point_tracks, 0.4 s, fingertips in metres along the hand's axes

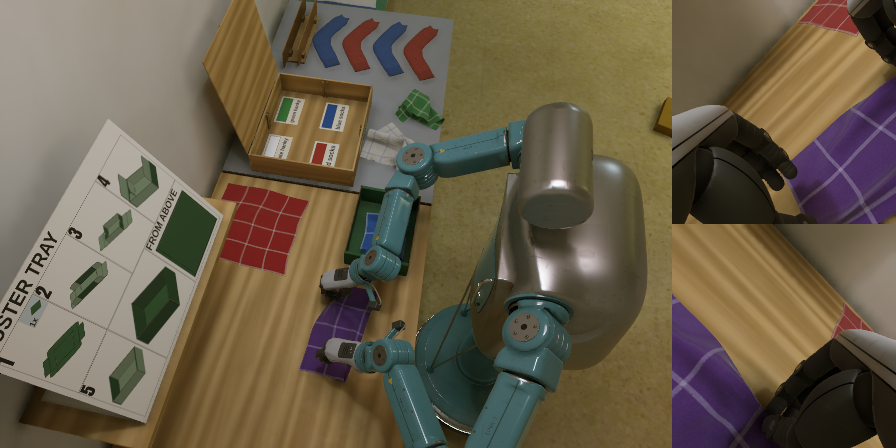R 0 189 1320, 0 52 86, -98 -16 10, 0, tips 16 42 122, 20 56 123, 4 53 124. L 11 322 1188, -3 51 86, 96 27 -12, 34, tips 15 -22 124, 21 -71 125, 4 -71 125. Base. Camera 1256, 0 -52 -85
0: (334.8, 275.1, 1.218)
1: (338.7, 295.4, 1.319)
2: (331.3, 294.0, 1.321)
3 thumb: (0.016, 0.042, 0.122)
4 index: (0.020, 0.056, 0.123)
5 middle: (0.004, 0.053, 0.124)
10: (341.7, 343.6, 1.085)
11: (350.5, 362.3, 1.185)
12: (328.7, 355.5, 1.192)
13 thumb: (0.015, -0.022, 0.124)
14 index: (0.021, -0.071, 0.125)
15 middle: (0.004, -0.071, 0.125)
base: (0.000, 0.000, 0.000)

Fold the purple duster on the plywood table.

0: (336.7, 272.9, 1.202)
1: (340.6, 293.5, 1.304)
2: (333.0, 292.2, 1.306)
3 thumb: (0.018, 0.062, 0.113)
4 index: (0.020, 0.042, 0.117)
5 middle: (0.004, 0.048, 0.121)
10: (341.8, 343.7, 1.085)
11: (350.5, 362.3, 1.185)
12: (328.6, 355.5, 1.192)
14 index: (0.021, -0.072, 0.125)
15 middle: (0.004, -0.072, 0.125)
